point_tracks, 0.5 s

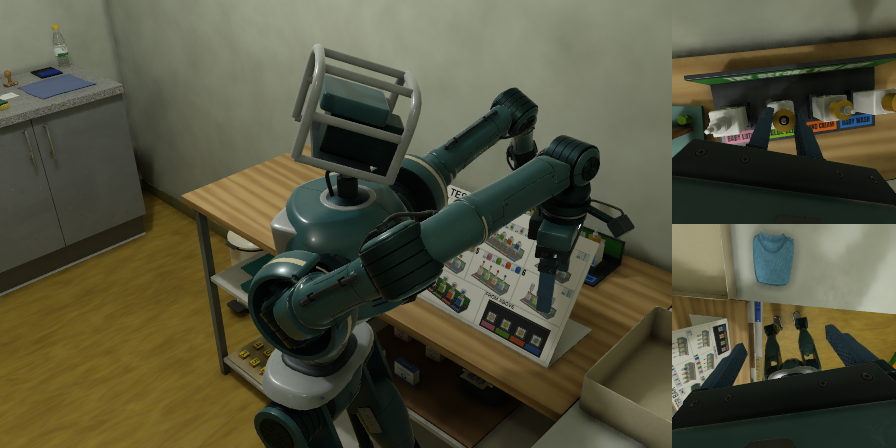R 338 92 1068, 4 86 50, -47 46 -75, 110. L 563 -41 1926, 35 73 58, 41 44 -80, 29. Base. Camera 1073, -4 -86 -50
0: (562.2, 214.8, 1.008)
1: (562.0, 261.1, 1.117)
2: (542.3, 304.9, 1.019)
10: (527.9, 175.1, 1.856)
11: (541.4, 212.0, 1.907)
12: (530.1, 204.6, 1.946)
base: (0.000, 0.000, 0.000)

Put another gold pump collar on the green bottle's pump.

10: (527.5, 177.1, 1.860)
11: (537.6, 211.7, 1.922)
12: (532.9, 208.5, 1.938)
